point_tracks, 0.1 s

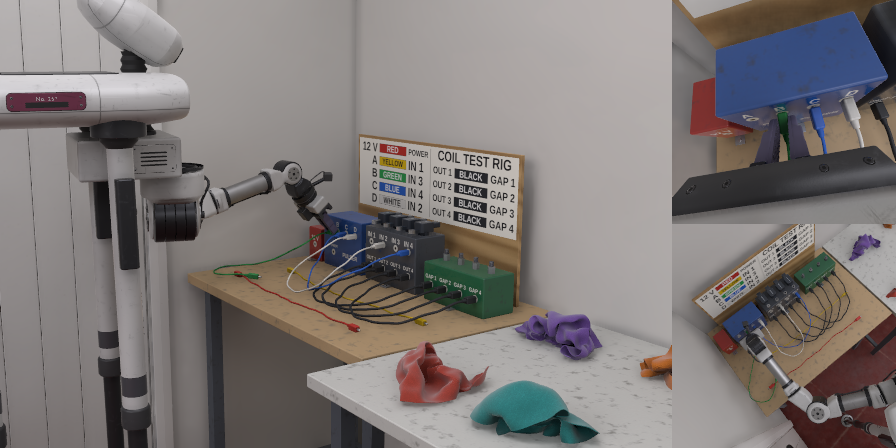R -14 12 2539, 54 69 49, 55 16 -82, 13. Base. Camera 617, 0 -98 -19
0: (307.0, 198.1, 2.479)
1: (326.9, 226.4, 2.552)
2: (333.2, 228.3, 2.525)
base: (0.000, 0.000, 0.000)

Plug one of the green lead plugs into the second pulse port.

0: (306.8, 198.1, 2.479)
1: (325.5, 226.1, 2.556)
2: (334.3, 228.7, 2.519)
